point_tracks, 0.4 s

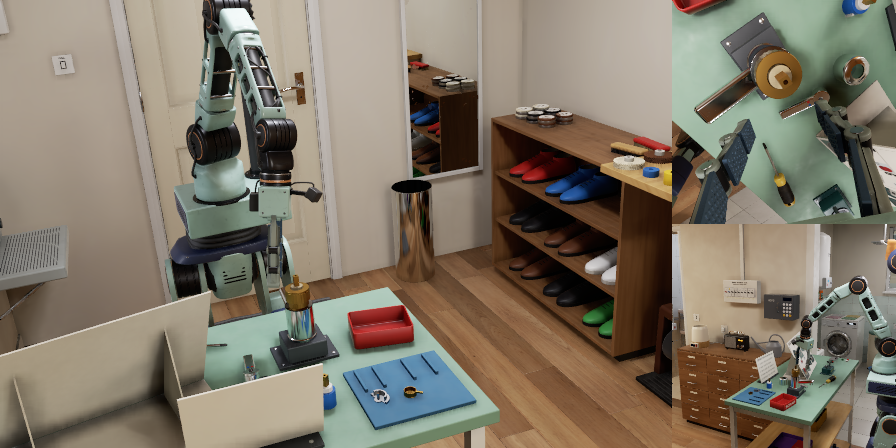R -125 100 1522, -2 98 18, 1 18 -98, 71. Base. Camera 838, -8 -92 -37
0: (274.3, 213.9, 1.501)
1: (275.3, 266.4, 1.567)
2: (272.3, 277.2, 1.477)
base: (0.000, 0.000, 0.000)

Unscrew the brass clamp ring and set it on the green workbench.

0: (284.1, 206.5, 1.466)
1: (301.8, 255.7, 1.539)
2: (273.3, 269.8, 1.475)
